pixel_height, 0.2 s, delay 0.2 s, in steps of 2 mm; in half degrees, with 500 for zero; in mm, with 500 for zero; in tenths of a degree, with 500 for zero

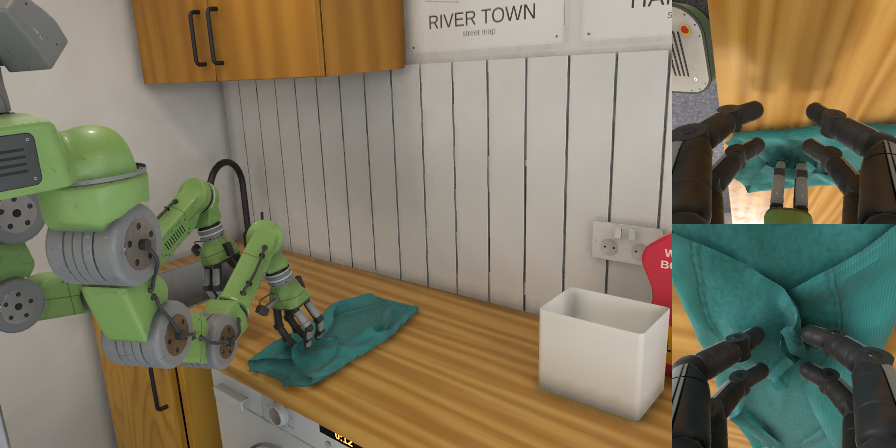R -118 617 1274, 25 97 5, -76 17 63, 29, tips 19 -23 146, 18 22 147, -18 22 147, -18 -22 147. L -286 537 1371, 22 98 -2, 61 -12 78, 35, tips 18 26 146, 18 -25 147, -18 -25 147, -18 25 147. Base. Camera 1567, -2 27 96, 100 8 0

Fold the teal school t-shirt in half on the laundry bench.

R301321495499493501516t500492500i500508500m500509500r500491500 L233294515500500500510t500505500i500494500m500494500r500506500 B500500500
